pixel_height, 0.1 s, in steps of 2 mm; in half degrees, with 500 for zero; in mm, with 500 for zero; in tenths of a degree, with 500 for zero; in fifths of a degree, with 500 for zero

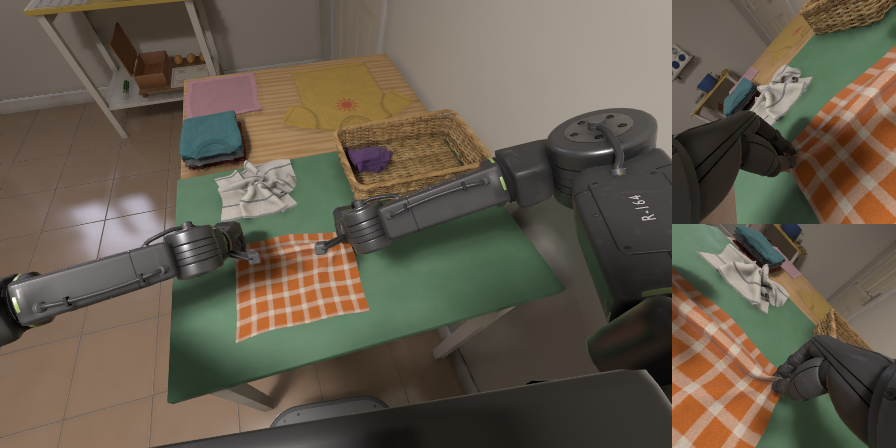R 16 566 359, 0 100 1, -24 -1 97, 0, tips 13 34 105, 18 44 106, 3 42 106, -11 38 102, -24 40 92. L -206 566 322, 0 100 1, 10 1 -99, 0, tips 14 -34 105, 19 -44 106, 3 -42 105, -11 -38 103, -23 -40 92. Base. Head -8 55. Camera 1411, 0 82 57, 100 0 0

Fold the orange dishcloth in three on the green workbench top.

R341220437505498501500t501512496i498489496m501496498r500501500l500500500 L234235437506503500500t500489496i498511496m500505497r500499500l499499500 B500500500
